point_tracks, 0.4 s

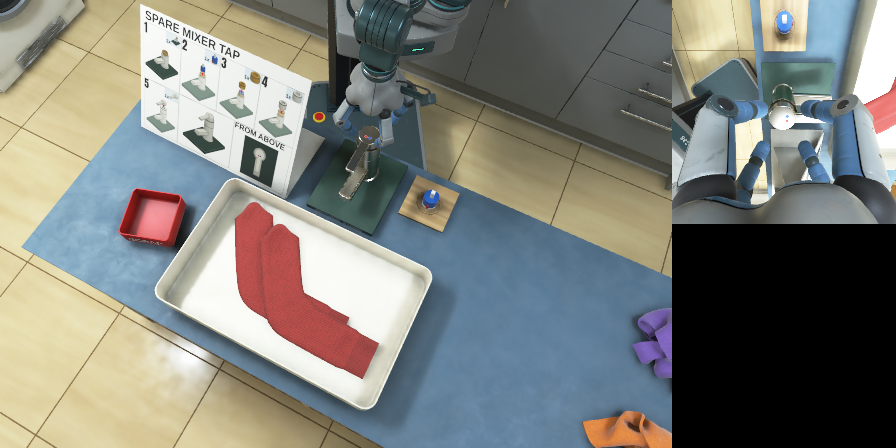R 73 -201 992, 0 39 92, -95 28 -12, 65, tips 0 -42 157, 43 0 157, 0 43 157, -43 0 157. Base. Camera 1057, 0 -39 -92
0: (376.0, 83.6, 0.881)
1: (391.5, 116.9, 0.997)
2: (351.3, 128.0, 0.987)
3: (0.000, -0.042, 0.157)
4: (0.043, 0.000, 0.157)
5: (0.000, 0.043, 0.157)
6: (-0.043, 0.000, 0.157)
base: (0.000, 0.000, 0.000)

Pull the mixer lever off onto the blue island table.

0: (375.1, 84.5, 0.886)
1: (390.5, 117.7, 1.002)
2: (350.7, 128.5, 0.992)
4: (0.042, 0.000, 0.157)
5: (0.000, 0.042, 0.157)
6: (-0.042, 0.000, 0.157)
